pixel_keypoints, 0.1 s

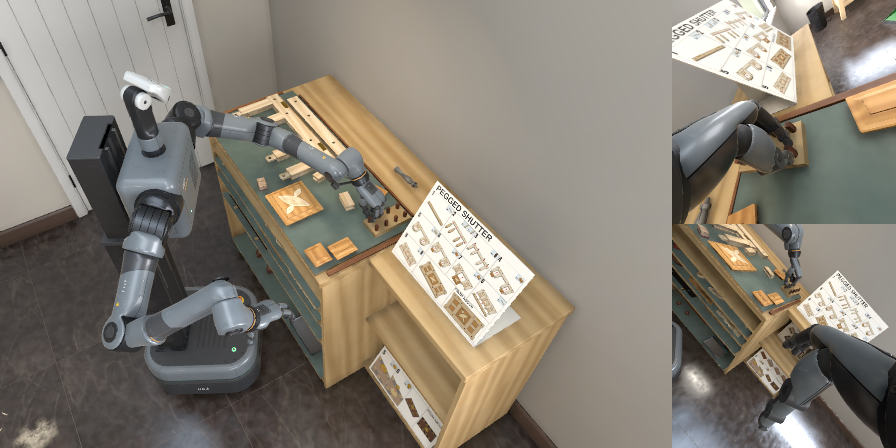R -185 277 1458, 1 65 76, 67 -57 48, 96, tips 17 -13 122, 29 106 123, 6 107 125, -18 107 121. L 120 -26 1872, 0 65 76, -81 -44 38, 0, tips 16 -37 123, 24 -57 125, 6 -44 74, -13 -40 66. Base. Camera 2294, 0 -65 -76

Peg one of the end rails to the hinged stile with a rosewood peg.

R426616500t500500500i500500500m500500500r500500500 L535452500t502488496i499511495m500500497r500500497 B500500500
